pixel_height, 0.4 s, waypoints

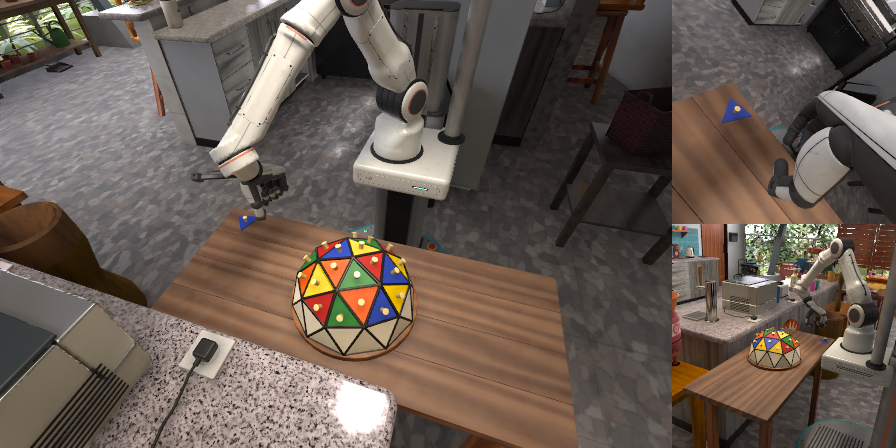R -236 661 740, 8 99 -7, 2 7 100, 14, tips 24 42 154, 25 92 157, 9 62 105, -14 57 94, -31 56 84. Base. Camera 789, -3 70 71, 100 4 0

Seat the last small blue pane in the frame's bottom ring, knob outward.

R244213038508501510499t500500500i500500500m500500501r500500499l500500500 B500500500
